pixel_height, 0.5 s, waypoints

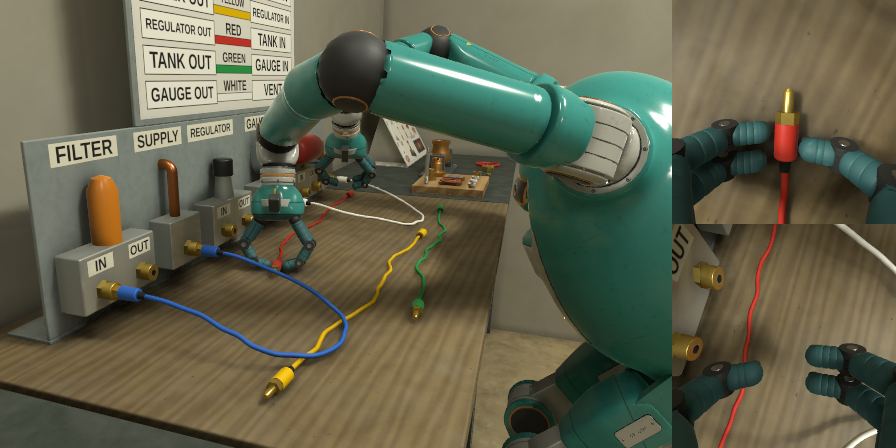R 25 243 1240, 2 87 49, 100 0 -4, 30, tips 0 -24 130, 12 23 131, -12 23 131. L -97 324 889, 0 97 -23, -100 1 1, 21, tips 0 19 129, 12 -18 131, -12 -20 129. Base. Camera 325, 0 26 97, 100 -1 0

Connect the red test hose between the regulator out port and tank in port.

R344184082t500499500i500500500m500500501 L276271000499500500493t500499500i500504500m500506502 B500500500
